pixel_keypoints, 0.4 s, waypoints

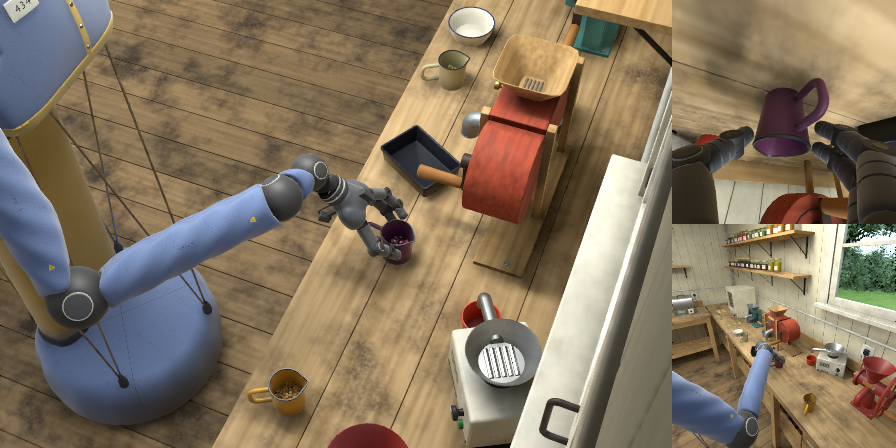R 125 21 2047, 68 47 57, 6 -80 59, 78, tips 0 -51 177, 15 49 178, -15 49 178. Camera 2586, -5 -60 -80

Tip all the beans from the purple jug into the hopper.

R520473500556536502557490498t500507500i500492500m500492500
